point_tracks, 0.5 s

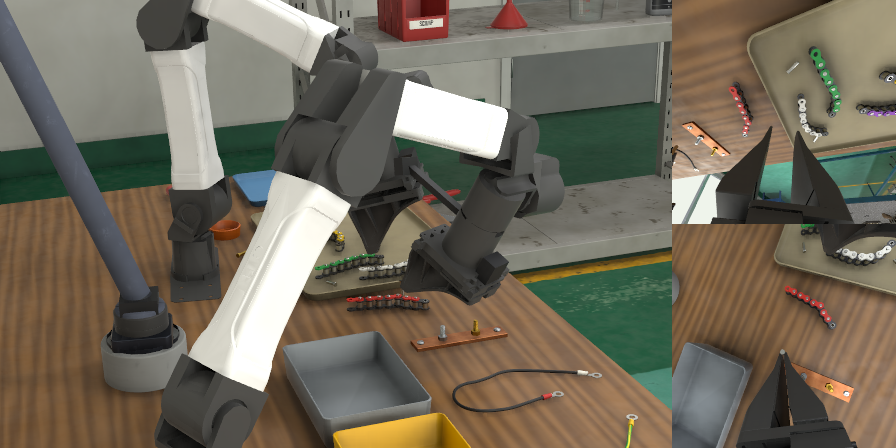R 89 72 1372, -35 74 57, 67 -23 71, 3. L 49 23 1523, 31 89 33, 20 -40 89, 30. Camera 1422, -3 -94 -35
0: (447.4, 208.0, 1.304)
1: (401.8, 284.1, 1.364)
2: (413.6, 279.1, 1.380)
10: (344.2, 159.5, 1.484)
11: (374.2, 232.5, 1.545)
12: (367.7, 247.7, 1.501)

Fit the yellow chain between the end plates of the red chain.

0: (425.8, 228.4, 1.373)
1: (375.4, 293.6, 1.436)
2: (385.6, 290.5, 1.450)
10: (343.4, 126.9, 1.552)
11: (365.1, 206.4, 1.597)
12: (348.1, 215.2, 1.555)
